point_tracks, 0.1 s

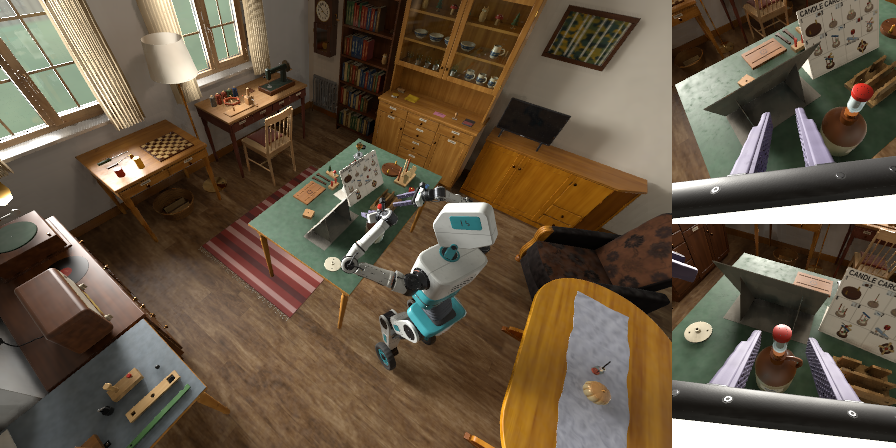R 372 -142 1696, -75 10 65, 43 -68 60, 64. L 176 -60 1609, -34 -12 93, 91 -27 30, 34. Base. Camera 1589, 6 -64 -76
0: (415.0, 196.4, 1.618)
1: (394.3, 204.0, 1.671)
2: (398.4, 195.3, 1.721)
10: (375.5, 214.4, 1.498)
11: (369.6, 211.3, 1.618)
12: (361.4, 213.7, 1.601)
base: (0.000, 0.000, 0.000)

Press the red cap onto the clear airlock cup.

0: (415.1, 196.2, 1.616)
1: (394.4, 203.9, 1.670)
2: (398.6, 195.2, 1.720)
10: (375.5, 214.4, 1.498)
11: (369.6, 211.3, 1.617)
12: (361.4, 213.7, 1.601)
